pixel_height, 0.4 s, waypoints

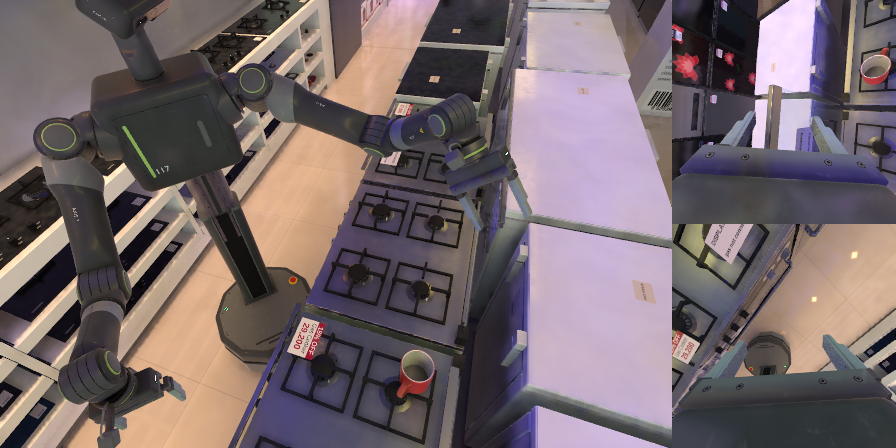R -445 756 187, 0 100 0, -91 0 -42, 110. L 270 505 442, 42 69 -59, -71 66 26, 80. Camera 953, -6 75 66, 100 8 0

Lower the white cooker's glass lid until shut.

R151407198500500500500 L499215450500500500500
